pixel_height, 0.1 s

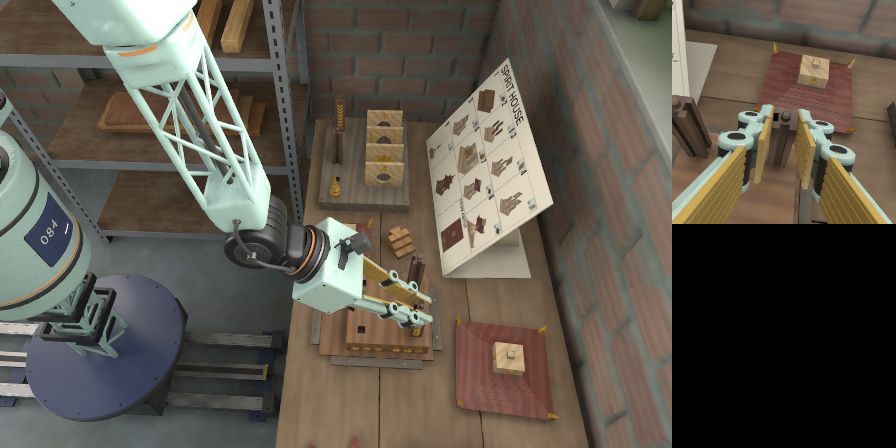R 128 793 390, 75 66 -5, -6 0 -100, 23. Camera 941, -2 81 59, 100 2 0

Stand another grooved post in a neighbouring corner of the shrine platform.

R415310137500500501477
